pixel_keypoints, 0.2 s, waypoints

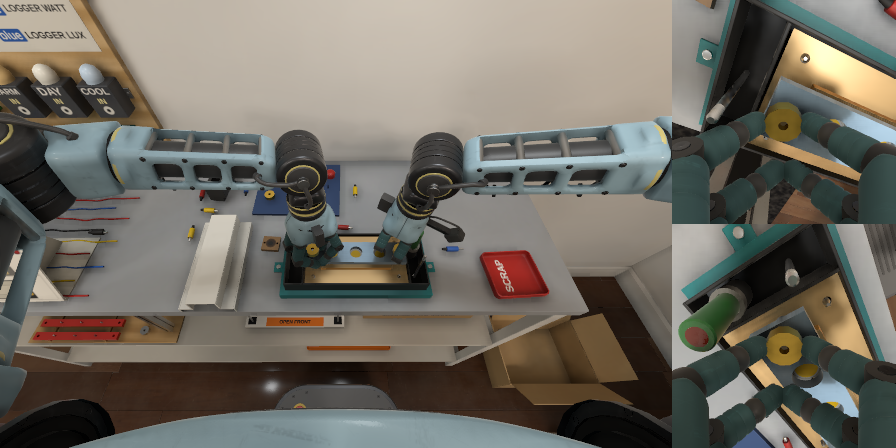R 112 40 552, -9 52 85, -49 72 -49, 19, tips 19 -17 130, 19 18 130, -19 5 126, -19 -7 126. L -39 61 538, 4 64 76, 92 -33 23, 20, tips 19 17 130, 19 -19 131, -19 -6 127, -19 6 127. Base. Head 0 55. Camera 1363, 0 -57 -82

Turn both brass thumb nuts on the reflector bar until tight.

R574477500556521493552535507t500509497i500485494m500495498r500505498 L472484500485542497474549503t500493498i500512497m500502499r500498499 B500500500
